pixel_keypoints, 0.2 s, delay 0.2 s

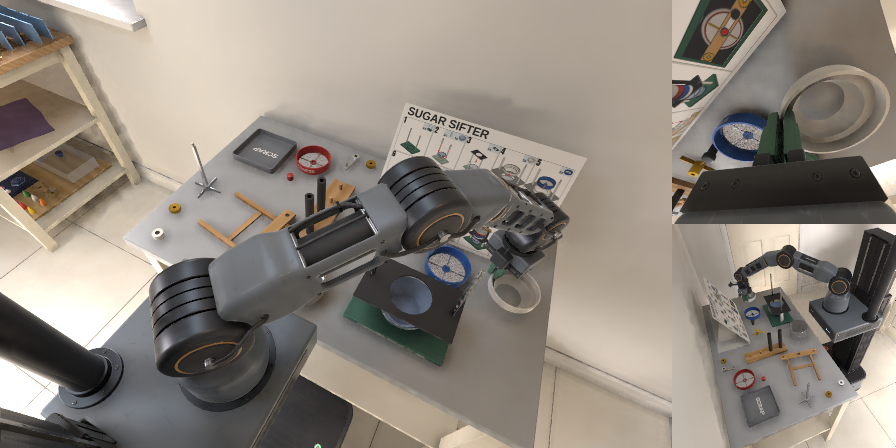R 374 104 796, -4 62 78, 52 68 -51, 5. Base. Camera 741, 5 -62 -78

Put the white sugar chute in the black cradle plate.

R658475450633523456638533458 B500500500
